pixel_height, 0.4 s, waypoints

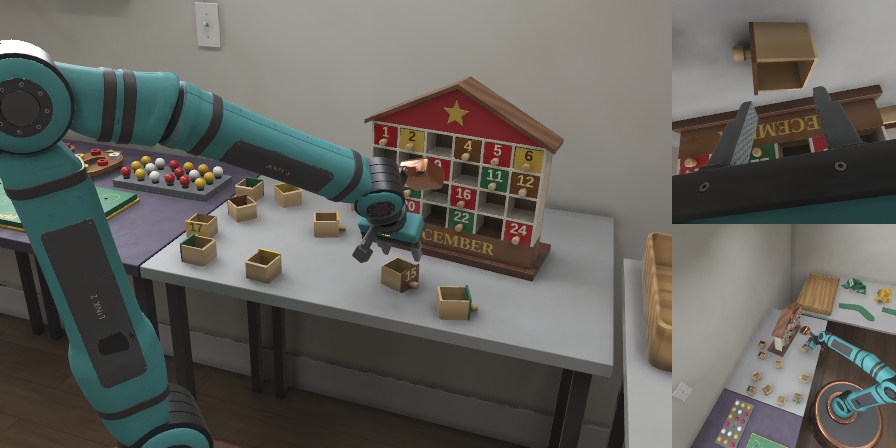R 130 596 1144, 27 80 53, -89 1 45, 53. Base. Camera 671, 0 43 90, 100 -1 0

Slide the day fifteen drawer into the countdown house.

R411253077502437500477 B500500500
